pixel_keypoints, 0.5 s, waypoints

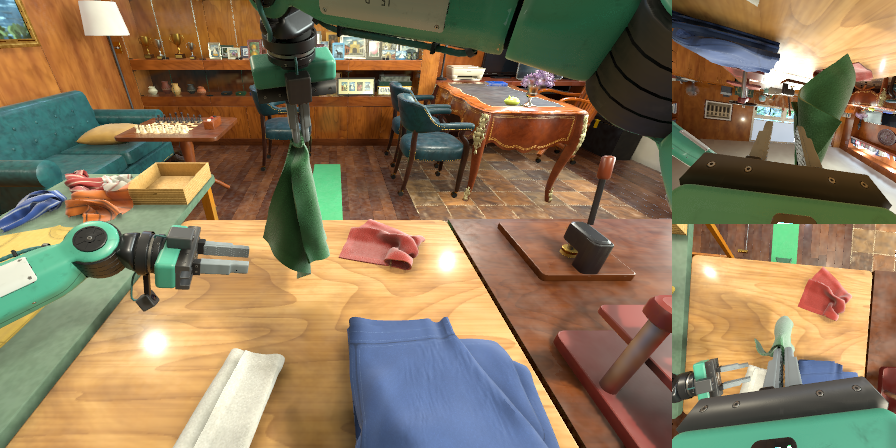R -59 -149 509, 0 62 79, 97 -20 16, 4. L -163 60 533, 95 10 31, -21 -53 82, 33. Base. Head 0 32. Camera 1324, 0 -85 -53

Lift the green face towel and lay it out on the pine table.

R455251500458365501470362499 L353574470425549502432573516 B500500500
